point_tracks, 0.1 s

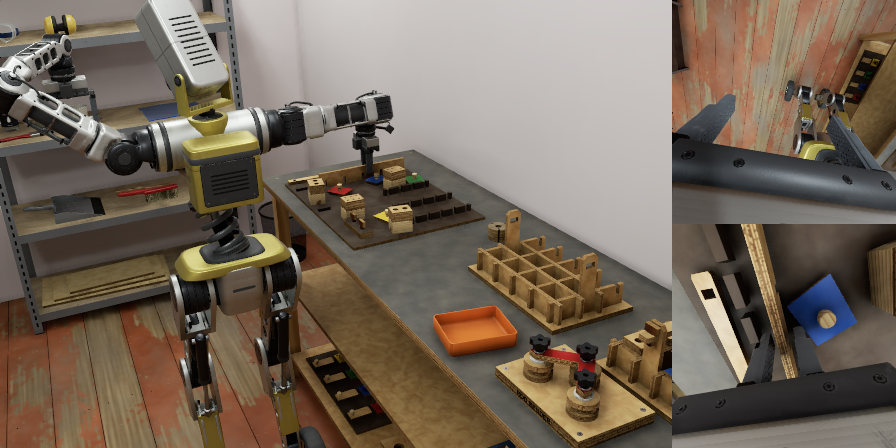R 107 -191 2424, 5 91 41, 39 36 -85, 25. L -723 -279 1933, 5 91 41, 92 -21 34, 110. Base. Camera 1713, -6 -91 -41
0: (364.8, 134.0, 2.375)
1: (363.3, 165.6, 2.443)
2: (368.8, 169.4, 2.406)
10: (62.7, 78.3, 1.884)
11: (96.4, 118.1, 1.955)
12: (47.0, 125.5, 1.911)
base: (0.000, 0.000, 0.000)

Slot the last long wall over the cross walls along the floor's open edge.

0: (364.8, 134.0, 2.375)
1: (364.8, 166.7, 2.433)
2: (367.3, 168.4, 2.416)
